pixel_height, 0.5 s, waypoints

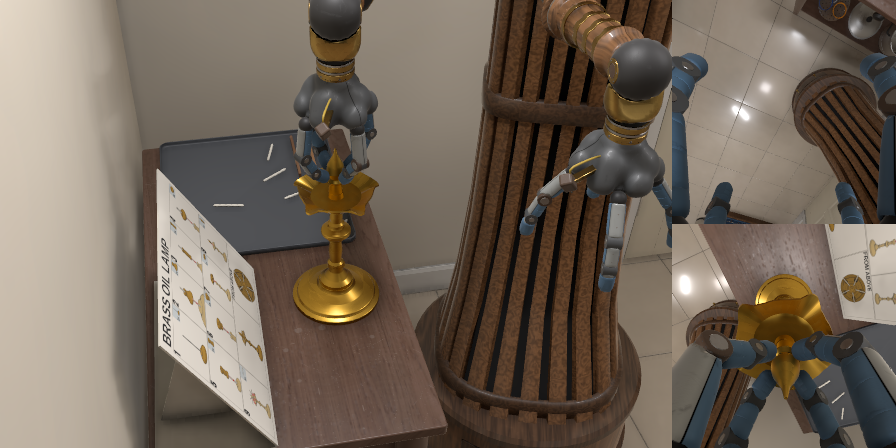R -3 839 1168, 0 100 0, -57 0 82, 32, tips 0 -24 177, 25 0 177, 0 27 178, -25 0 176. L 403 845 1007, 0 100 0, -99 0 15, 195, tips 0 110 179, 110 0 179, 0 -110 179, -110 0 179. Base. Camera 1134, 0 63 77, 100 0 0

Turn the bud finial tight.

R335167295500396500512t500493502i506500501m500504501r494500502 L599231289500500500500 B500500500
